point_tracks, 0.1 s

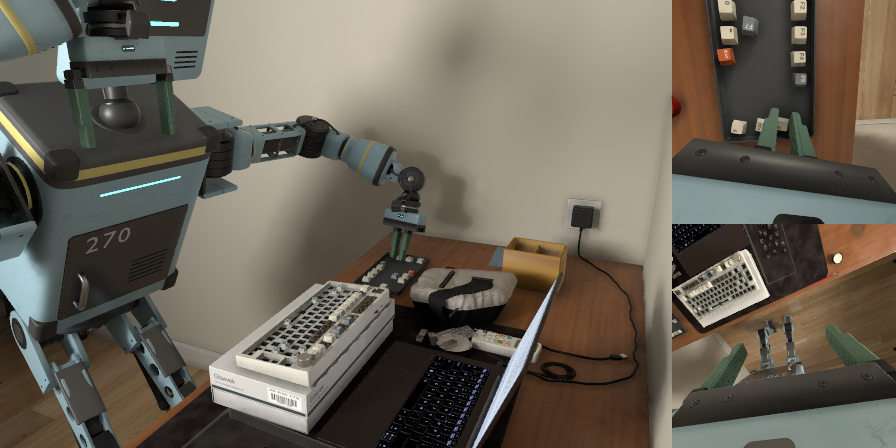R -278 -125 735, 3 95 31, -61 26 -75, 110. L 172 84 1494, -17 98 8, -74 -19 64, 17. Base. Camera 1319, -2 -95 -31
0: (115.2, 37.0, 0.698)
1: (169.4, 124.6, 0.783)
2: (83.1, 137.7, 0.686)
10: (405.5, 210.6, 1.484)
11: (392.1, 252.1, 1.506)
12: (403.0, 255.0, 1.482)
base: (0.000, 0.000, 0.000)

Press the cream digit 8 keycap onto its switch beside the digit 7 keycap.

10: (405.5, 210.6, 1.484)
11: (392.3, 252.1, 1.506)
12: (402.7, 255.0, 1.483)
